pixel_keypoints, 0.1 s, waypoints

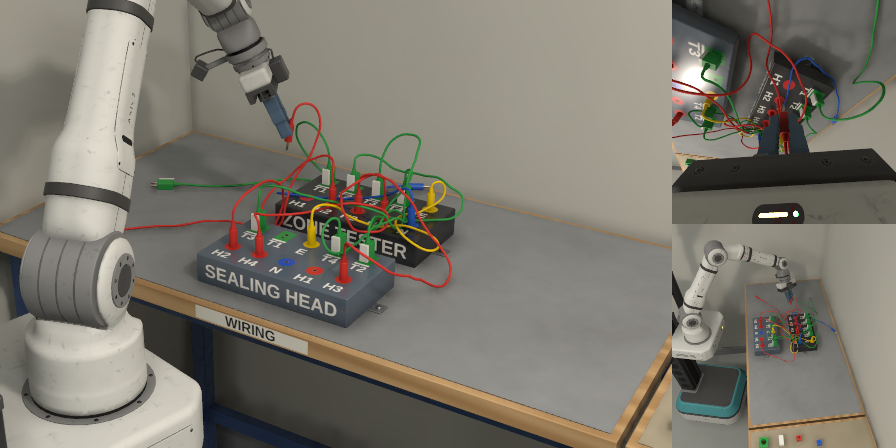R -85 -160 1768, 41 83 38, 1 -42 91, 11. Base. Camera 805, 2 -90 -43

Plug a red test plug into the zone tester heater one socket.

R425295510464385511465380505 B500500500
